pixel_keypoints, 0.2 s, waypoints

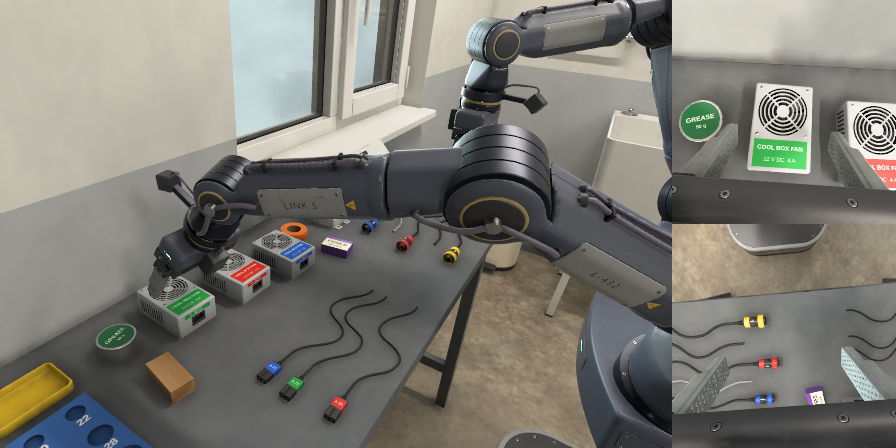R 237 -92 787, -6 88 48, -54 38 -75, 110. L -245 80 687, -50 55 67, 57 -36 73, 88. Camera 508, 6 -88 -48

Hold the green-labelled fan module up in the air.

R642325500638409500616440500 L368512501372552501316596500
